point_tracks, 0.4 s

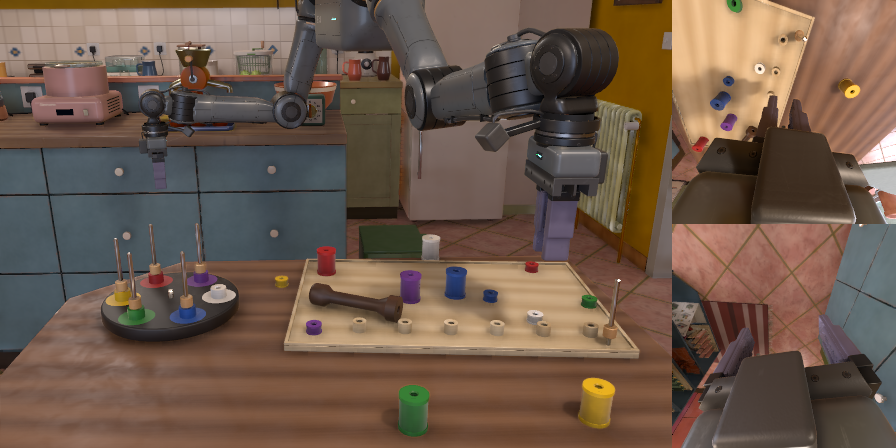R -482 -121 1675, 1 95 31, -28 -30 91, 94. L 253 25 717, 0 95 32, 2 32 -95, 20. Base. Camera 1247, -1 -95 -31
0: (155.2, 135.3, 1.637)
1: (159.8, 183.8, 1.623)
2: (159.2, 174.1, 1.727)
10: (562.2, 143.4, 0.680)
11: (556.0, 250.4, 0.699)
12: (543.9, 238.6, 0.736)
base: (0.000, 0.000, 0.000)

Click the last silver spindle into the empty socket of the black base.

0: (155.1, 135.4, 1.637)
1: (159.7, 183.8, 1.623)
2: (159.1, 174.1, 1.727)
10: (629.7, 158.4, 0.677)
11: (622.9, 265.5, 0.696)
12: (607.1, 252.9, 0.733)
